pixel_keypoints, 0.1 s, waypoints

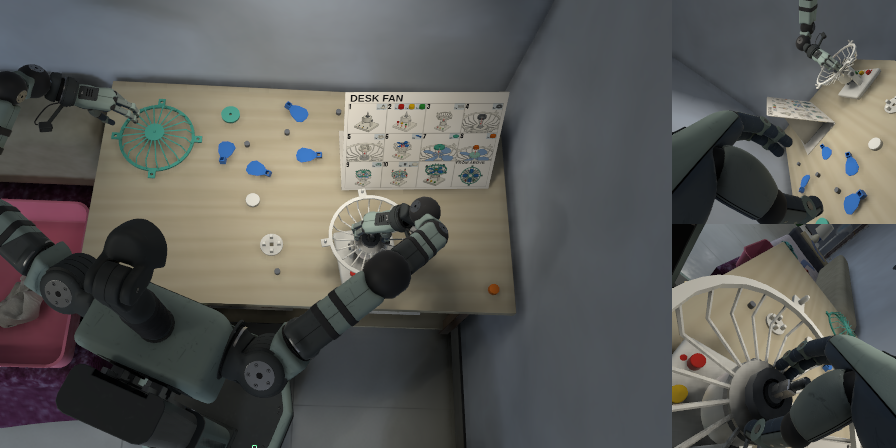R 88 33 1543, -9 37 93, -99 -17 -3, 53, tips 13 7 104, 20 73 106, 5 71 106, -9 34 55. L -496 -242 1430, 34 35 87, -94 11 33, 52, tips 12 -7 104, 20 -72 105, 5 -72 105, -8 -34 55. Base. Camera 1580, 5 -36 -93

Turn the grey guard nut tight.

R541492500547522500522515500t500503500i499497500m500497500r500500499 L252302500274347501301338500t500500500i500501500m500500500r500499499 B500500500
